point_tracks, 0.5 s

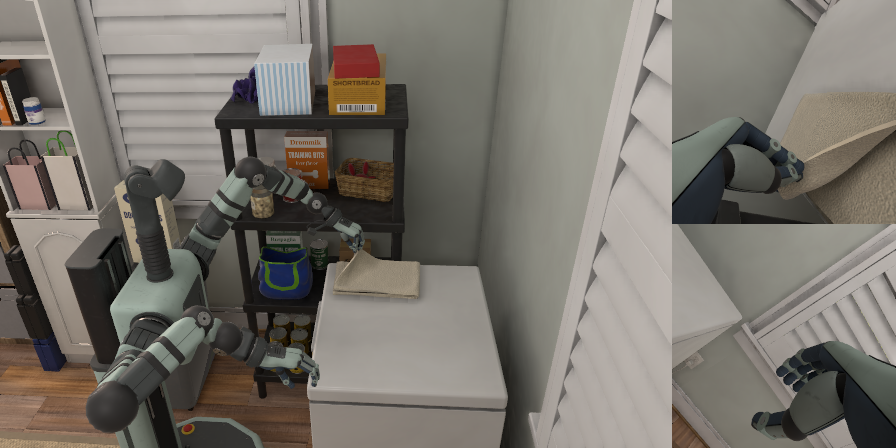R -75 349 1253, 40 82 40, 92 -35 -20, 44, tips 12 11 105, 17 68 105, 4 68 105, -10 68 102. L 66 83 1860, 27 81 52, -88 -1 47, 0, tips 12 -35 105, 19 -38 104, 3 -43 106, -11 -38 102. Camera 1127, -3 -86 -51
0: (277.6, 339.4, 1.205)
1: (288.6, 383.3, 1.260)
2: (314.4, 374.9, 1.247)
3: (0.012, 0.011, 0.105)
4: (0.017, 0.068, 0.105)
5: (0.004, 0.068, 0.105)
6: (-0.010, 0.068, 0.102)
10: (345.3, 218.7, 1.797)
11: (352.1, 248.0, 1.865)
12: (357.5, 248.2, 1.855)
13: (0.012, -0.035, 0.105)
14: (0.019, -0.038, 0.104)
15: (0.003, -0.043, 0.106)
16: (-0.011, -0.038, 0.102)

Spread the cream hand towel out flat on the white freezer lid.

0: (277.6, 339.5, 1.205)
1: (288.5, 383.4, 1.259)
2: (314.3, 375.0, 1.247)
5: (0.004, 0.067, 0.105)
10: (343.3, 198.5, 1.734)
11: (355.2, 228.0, 1.802)
12: (360.7, 227.1, 1.792)
13: (0.015, -0.057, 0.095)
14: (0.016, -0.029, 0.099)
15: (0.004, -0.034, 0.102)
16: (-0.011, -0.039, 0.102)
